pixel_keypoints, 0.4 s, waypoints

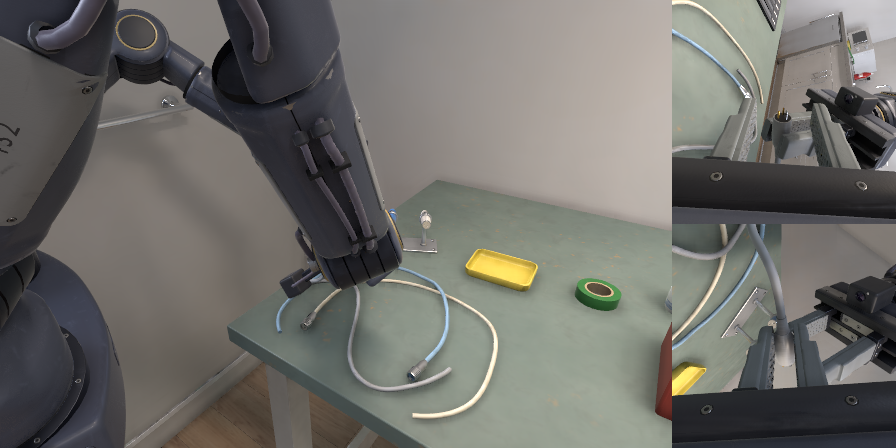R 31 19 614, 5 -1 100, -64 -77 3, 15. L 46 -5 630, 51 60 -62, -26 -58 -77, 44. Camera 430, -2 -89 -46

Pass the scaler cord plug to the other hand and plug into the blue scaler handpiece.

R528506526528523519518509521 L484395580515430593523467586
